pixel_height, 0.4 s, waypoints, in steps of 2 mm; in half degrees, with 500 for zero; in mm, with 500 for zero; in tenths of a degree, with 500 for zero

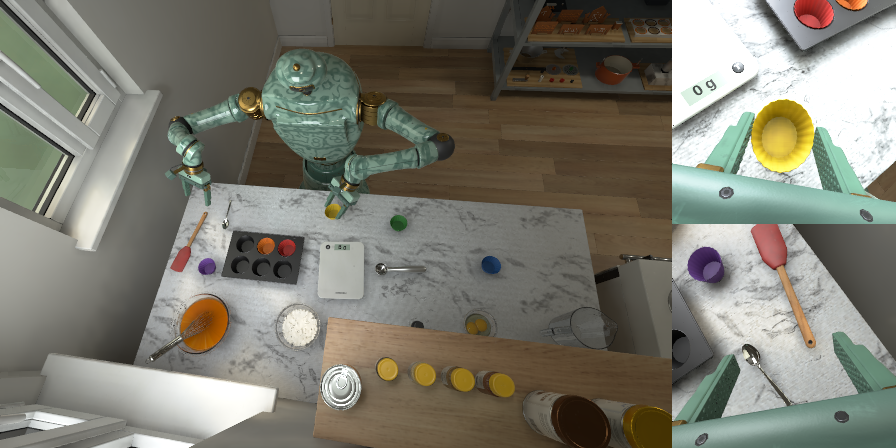R -615 1042 572, -23 86 -45, -88 1 48, 91. L -102 1093 523, -48 79 -38, -62 -1 78, 57. Base. Camera 2055, -8 92 39, 100 8 0

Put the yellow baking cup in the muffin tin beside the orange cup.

R197196507500500500500 L293220482500496500499 B500500500
